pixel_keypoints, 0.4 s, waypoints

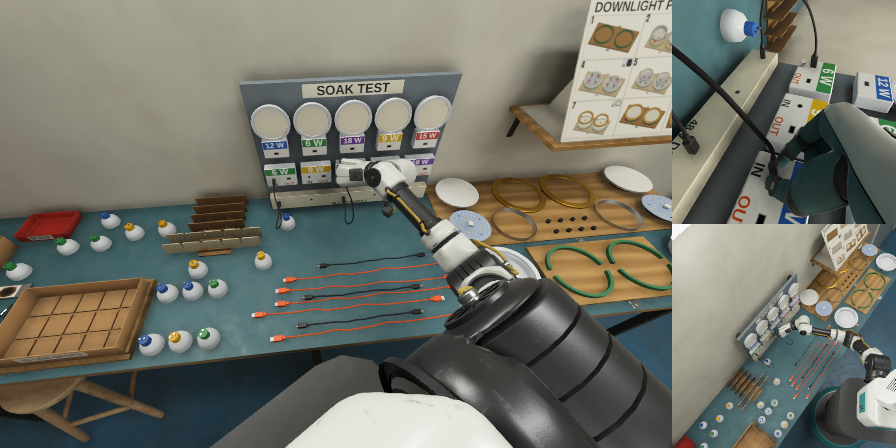R 29 -151 860, -11 -26 96, -99 9 -9, 1, tips 17 37 124, 15 61 127, 6 45 63, -10 43 56, -22 42 51. Base. Head -36 50. Camera 717, 0 -64 -77

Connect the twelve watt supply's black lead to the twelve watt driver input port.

R513439496513431497503432496t498492500i500505498m500499509r500498508l500498505 B500500500
